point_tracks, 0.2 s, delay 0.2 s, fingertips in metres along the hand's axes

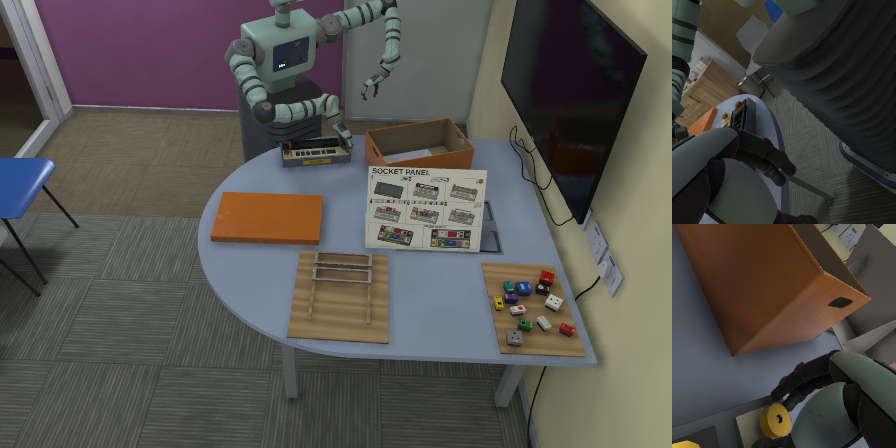R 39 -336 2350, -2 73 68, 65 53 -55, 35, tips 12 15 105, 20 63 106, 5 63 105. L 160 -602 2533, -2 73 68, 89 -29 34, 37, tips 13 -14 104, 20 -64 106, 5 -64 105. Base. Camera 1419, 2 -73 -68
0: (344.9, 122.8, 2.269)
1: (339.8, 143.6, 2.365)
2: (348.1, 149.2, 2.335)
3 thumb: (0.012, 0.015, 0.105)
4 index: (0.020, 0.063, 0.106)
5 middle: (0.005, 0.063, 0.105)
10: (370.7, 72.1, 2.451)
11: (374.2, 94.2, 2.543)
12: (363.7, 96.8, 2.524)
13 thumb: (0.013, -0.014, 0.104)
14 index: (0.020, -0.064, 0.106)
15 middle: (0.005, -0.064, 0.105)
base: (0.000, 0.000, 0.000)

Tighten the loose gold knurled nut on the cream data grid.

0: (344.8, 122.8, 2.268)
1: (337.4, 146.0, 2.351)
2: (350.4, 146.6, 2.349)
3 thumb: (0.012, 0.014, 0.105)
4 index: (0.020, 0.064, 0.106)
5 middle: (0.006, 0.064, 0.105)
10: (370.7, 72.1, 2.451)
11: (374.3, 94.2, 2.543)
12: (363.7, 96.8, 2.524)
15 middle: (0.006, -0.064, 0.105)
